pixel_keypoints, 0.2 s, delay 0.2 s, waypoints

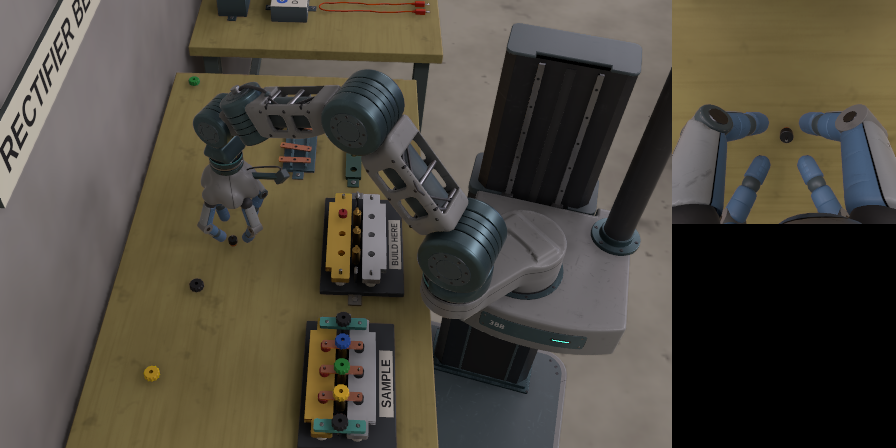R -194 1 1426, -1 67 75, -73 50 -45, 51, tips 0 -35 158, 35 0 158, 0 35 157, -36 0 158. Base. Camera 1122, 1 -67 -75

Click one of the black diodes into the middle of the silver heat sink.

R388437502411486503379517501t500500500i500500501m500500500r500500500 B500500500
